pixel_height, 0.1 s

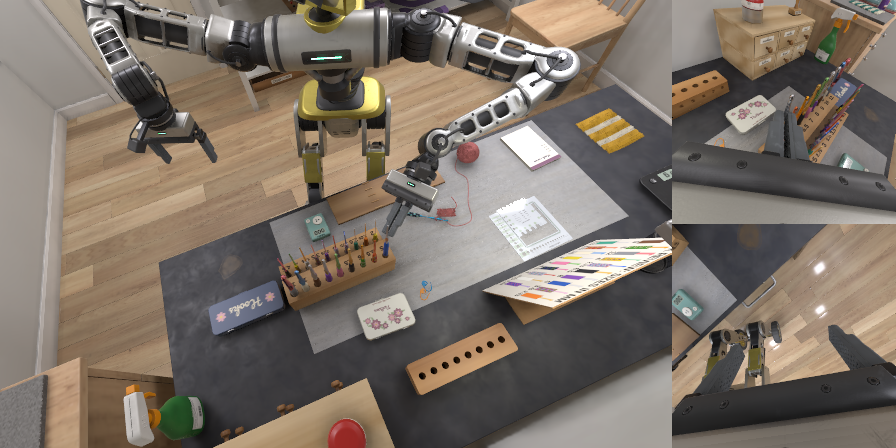R -419 581 525, 0 100 0, -100 0 6, 110. L 54 643 331, -50 45 -74, -83 0 56, 4. Base. Camera 835, -9 87 48, 99 10 0

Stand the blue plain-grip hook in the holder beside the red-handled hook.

R189156254 L388232175500500500497 B500500500
